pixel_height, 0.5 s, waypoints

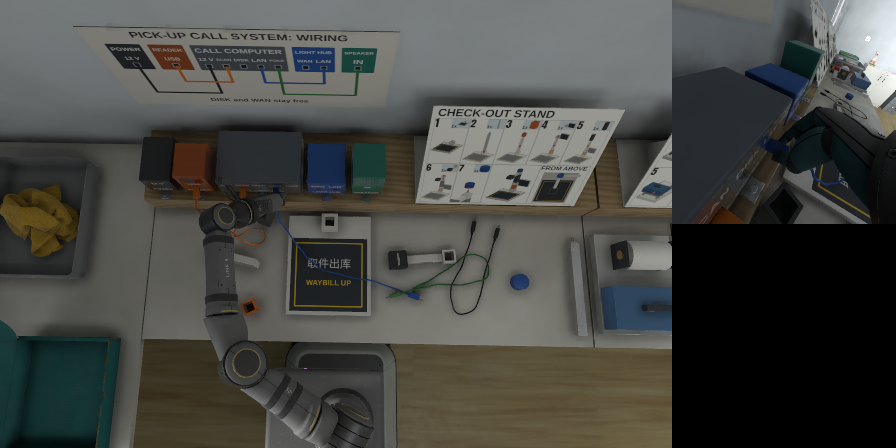R -159 1177 343, -2 88 48, 100 0 4, 0, tips 10 33 103, 13 54 105, 6 37 52. Base. Camera 1314, 0 98 22, 100 0 0

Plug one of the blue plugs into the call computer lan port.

R274195136501502499500t508534479i508461476m500500501 B500501500
